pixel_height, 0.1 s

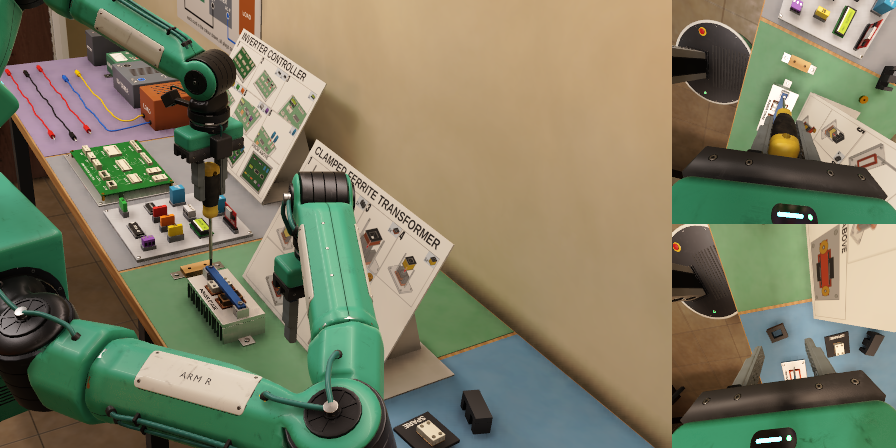R 9 741 1020, -1 100 1, 87 1 50, 60. L -179 700 1348, 0 100 0, 74 0 67, 31. Camera 922, 3 49 87, 100 -6 0

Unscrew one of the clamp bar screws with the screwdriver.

R312325181500500500500 L209188222499561500469
